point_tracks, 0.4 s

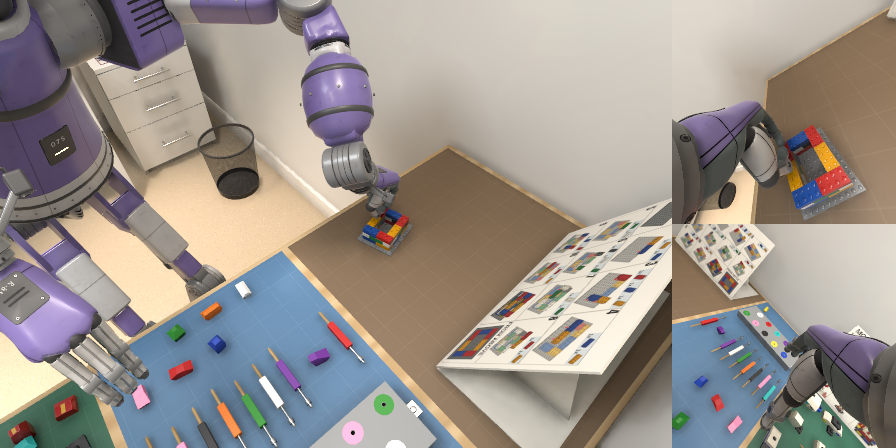R -269 143 461, 4 66 75, 85 37 -37, 96, tips 15 -12 123, 21 106 124, 4 106 125, -13 107 122. L 99 -27 862, 4 66 75, -58 62 -53, 0, tips 18 -39 104, 19 -56 105, 7 -43 64, -10 -42 57. Base. Camera 655, -4 -66 -75
0: (38.2, 292.1, 0.372)
1: (68.5, 325.2, 0.482)
2: (133.7, 374.2, 0.440)
3: (0.015, -0.012, 0.123)
4: (0.021, 0.106, 0.124)
5: (0.004, 0.106, 0.125)
6: (-0.013, 0.107, 0.122)
10: (384.3, 167.1, 0.772)
11: (378.8, 213.2, 0.857)
12: (383.7, 207.5, 0.867)
13: (0.018, -0.039, 0.104)
14: (0.019, -0.056, 0.105)
15: (0.007, -0.043, 0.064)
16: (-0.010, -0.042, 0.057)
base: (0.000, 0.000, 0.000)

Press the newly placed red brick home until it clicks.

0: (38.6, 292.1, 0.372)
1: (68.8, 325.2, 0.483)
2: (133.9, 374.2, 0.440)
10: (384.4, 165.9, 0.770)
11: (378.3, 212.6, 0.853)
12: (384.0, 206.0, 0.866)
13: (0.017, -0.032, 0.108)
14: (0.018, -0.062, 0.109)
15: (0.007, -0.044, 0.069)
16: (-0.010, -0.041, 0.061)
